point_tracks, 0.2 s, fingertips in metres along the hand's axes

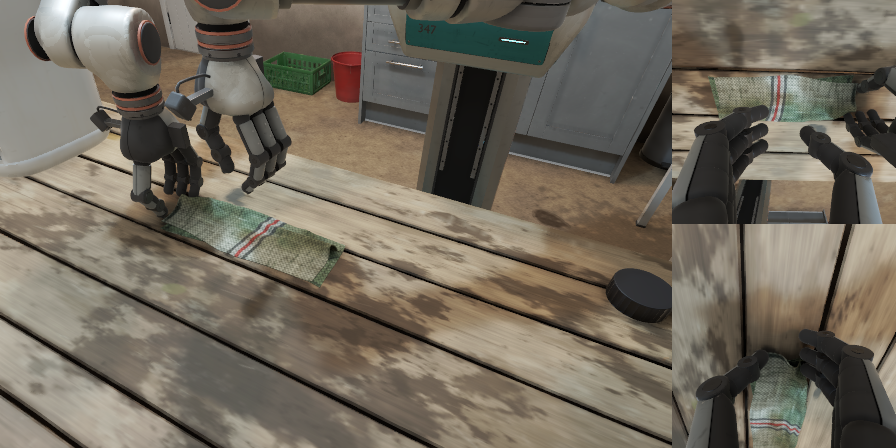R -259 -42 651, -1 76 65, 28 -63 73, 36, tips 0 -27 145, 23 26 146, 0 26 146, -23 26 147. L -124 -75 552, -2 78 62, -87 -32 38, 36, tips 0 28 145, 23 -26 147, 0 -26 147, -23 -26 146. Base. Camera 402, 2 -78 -62
0: (147.4, 126.8, 0.573)
1: (159.1, 207.0, 0.631)
2: (179.4, 186.4, 0.672)
3 thumb: (0.000, -0.027, 0.145)
4 index: (0.023, 0.026, 0.146)
5 middle: (0.000, 0.026, 0.146)
6 ring: (-0.023, 0.026, 0.147)
10: (229.4, 76.0, 0.477)
11: (225.7, 161.1, 0.563)
12: (258.7, 172.6, 0.541)
13 thumb: (0.000, 0.028, 0.145)
14 index: (0.023, -0.026, 0.147)
15 middle: (0.000, -0.026, 0.147)
16 ring: (-0.023, -0.026, 0.146)
base: (0.000, 0.000, 0.000)

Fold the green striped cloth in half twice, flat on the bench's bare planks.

0: (147.4, 130.3, 0.575)
1: (158.9, 209.9, 0.633)
2: (179.2, 189.2, 0.674)
3 thumb: (0.000, -0.028, 0.146)
4 index: (0.023, 0.026, 0.147)
6 ring: (-0.023, 0.027, 0.147)
10: (229.6, 76.1, 0.478)
11: (225.7, 161.0, 0.563)
12: (259.0, 172.7, 0.541)
13 thumb: (0.000, 0.028, 0.144)
15 middle: (0.000, -0.026, 0.146)
